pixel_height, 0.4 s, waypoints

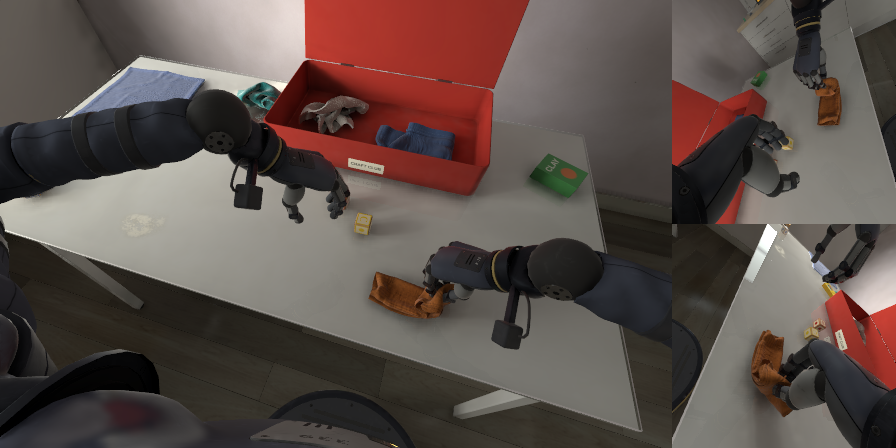R 185 540 227, 4 100 1, -80 3 60, 5, tips 15 34 125, 20 55 126, 3 53 126, -13 47 122, -27 49 109. L -34 438 327, -1 100 0, -97 0 -24, 44, tips 15 -17 124, 21 -77 125, 4 -76 125, -13 -77 121, -28 -79 109. Base. Head 15 55. Camera 600, 0 82 57, 100 0 0

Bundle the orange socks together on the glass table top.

R433288066496493491495t502526490i500487495m501490495r500499500l500500500 L315213161500500500501t500500500i500500500m500500500r500500500l500500500 B500500500
